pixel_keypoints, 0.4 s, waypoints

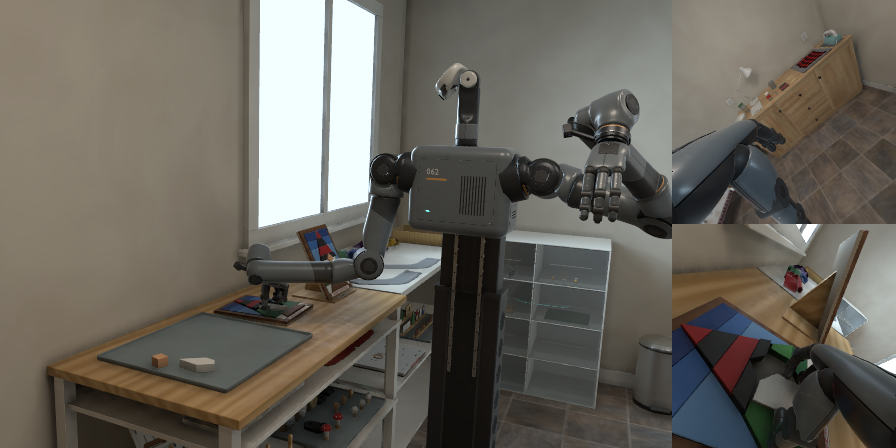R -213 284 1916, -4 99 15, 51 -11 86, 23, tips 17 20 108, 26 74 109, 6 45 65, -13 42 58. L 492 -25 1086, -3 99 15, 47 -12 87, 96, tips 17 13 122, 29 -106 123, 6 -107 125, -18 -107 121. Base. Camera 603, 3 -99 -15

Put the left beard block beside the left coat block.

R437572499431627497441622502t500499500i500500500m500500500r500500500 L761385500 B500500500
